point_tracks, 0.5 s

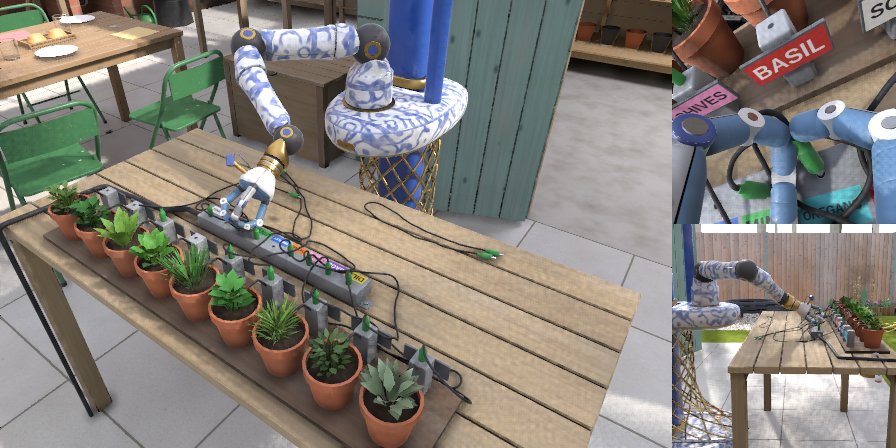R -236 0 1138, -48 82 -33, -17 28 94, 2, tips 0 -4 133, 12 6 132, -8 5 133. Base. Camera 736, -1 -81 -58
0: (259.1, 181.6, 1.178)
1: (231.2, 221.8, 1.128)
2: (231.5, 224.5, 1.149)
3: (0.000, -0.004, 0.133)
4: (0.012, 0.006, 0.132)
5: (-0.008, 0.005, 0.133)
base: (0.000, 0.000, 0.000)

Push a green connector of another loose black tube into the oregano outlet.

0: (258.2, 180.3, 1.173)
1: (231.8, 222.7, 1.131)
2: (232.3, 224.7, 1.150)
3: (0.000, 0.001, 0.130)
4: (0.006, 0.003, 0.128)
5: (-0.001, 0.000, 0.128)
